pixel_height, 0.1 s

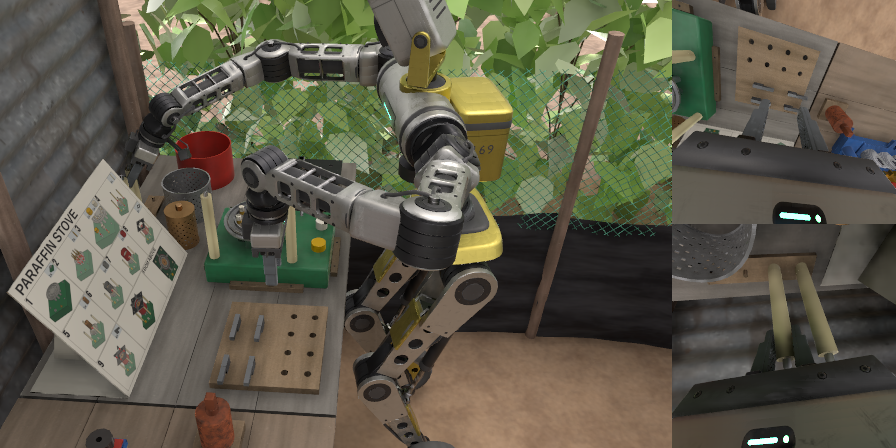R -495 816 1255, -54 84 -8, 15 0 -99, 22. L -107 721 818, 0 100 1, -4 1 -100, 40. Base. Camera 947, 0 60 80, 100 0 0

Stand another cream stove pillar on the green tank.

R128167163500500500494 L272268226
